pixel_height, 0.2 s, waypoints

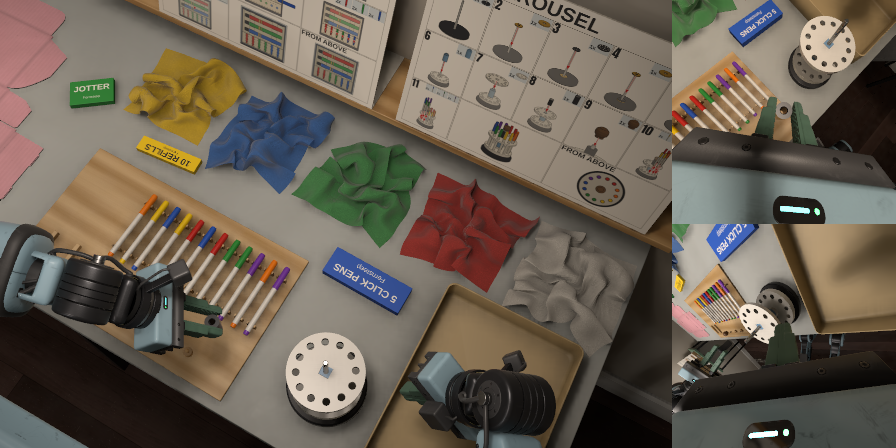R 106 993 197, -46 86 23, 61 50 -62, 0. L -180 994 298, 60 80 5, 9 0 -100, 21. Base. Camera 1163, 0 91 42, 100 0 0

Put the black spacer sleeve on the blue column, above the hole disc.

R411390169500500500501 L298345214500500500490 B500500500
